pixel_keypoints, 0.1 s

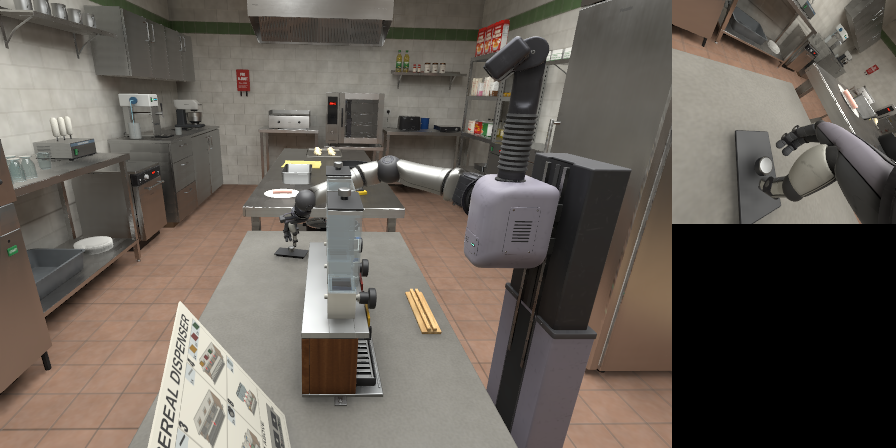R -161 62 1356, -2 94 33, -49 -30 82, 40, tips 12 13 105, 20 66 105, 6 65 105, -9 34 55. Base. Camera 563, 2 -94 -33

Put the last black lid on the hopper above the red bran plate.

R454484505458535504452527504t500500500i500500500m500500500r500500500 B500500500
